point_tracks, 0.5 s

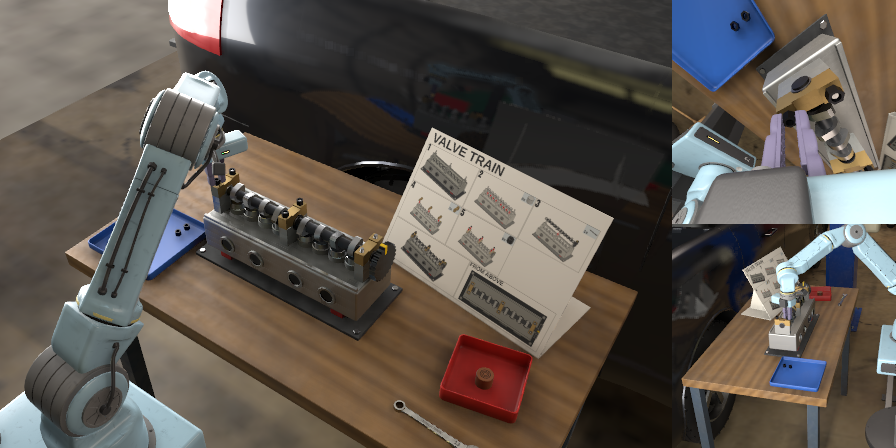R -257 -95 1420, 1 77 64, 84 -35 41, 12. Base. Camera 1030, 0 -77 -64
0: (205.5, 128.8, 1.343)
1: (205.8, 180.2, 1.413)
2: (219.7, 175.3, 1.427)
base: (0.000, 0.000, 0.000)

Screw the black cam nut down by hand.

0: (205.6, 128.1, 1.347)
1: (209.3, 175.4, 1.428)
2: (217.0, 178.0, 1.421)
